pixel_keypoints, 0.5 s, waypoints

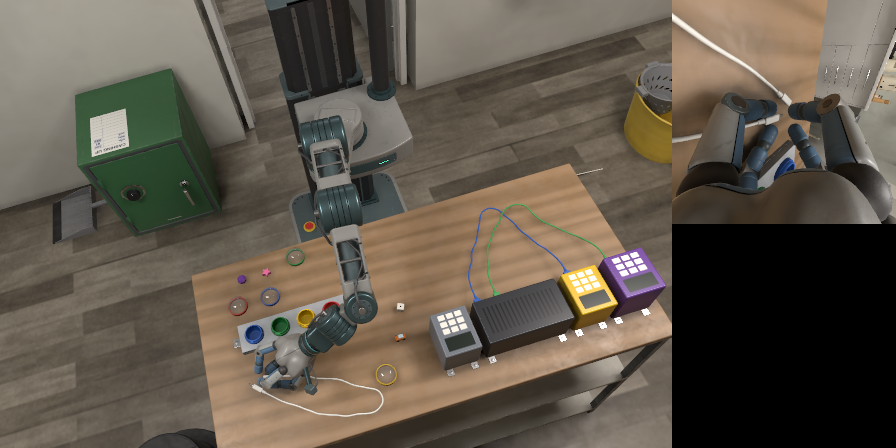R -172 373 1423, -67 56 49, -68 -72 -11, 28, tips 0 -26 157, 21 0 155, 0 21 155, -26 0 157. Base. Camera 2186, -12 -52 -84

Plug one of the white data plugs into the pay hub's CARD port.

R465697500438737501425712501t500500500i503500501m500502501r500500500 B500500500
